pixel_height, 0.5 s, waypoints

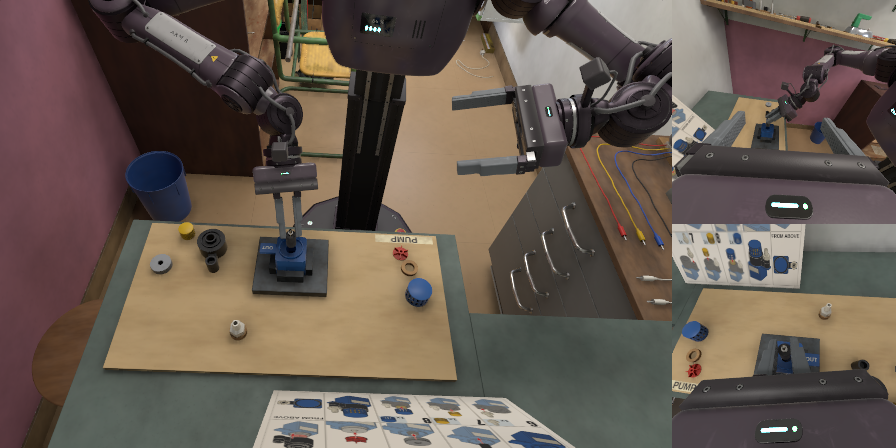R -49 634 438, 11 71 -70, -99 0 -16, 18. L 202 390 446, -95 29 10, 8 -10 99, 110. Base. Camera 783, 5 81 58, 100 -6 0

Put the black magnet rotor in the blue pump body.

R289230146500500500494 L462132393500500500500 B500500500
